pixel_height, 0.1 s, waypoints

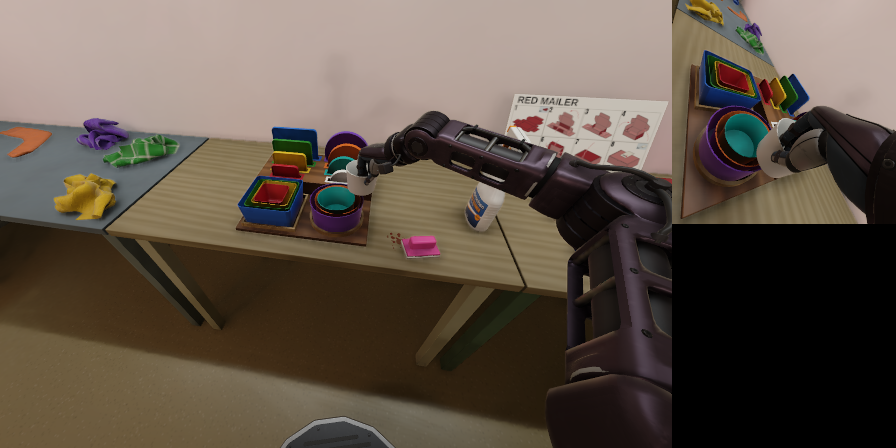R 72 346 500, -11 98 15, -58 -19 79, 0, tips 14 33 104, 17 48 106, 4 42 104, -11 40 102, -23 45 91. Base. Head -6 45. Camera 520, 0 71 71, 100 0 0

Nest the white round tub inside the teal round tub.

R346183162500505501500t498517493i500487495m500500499r501497499l500500500 B500500500 E496498
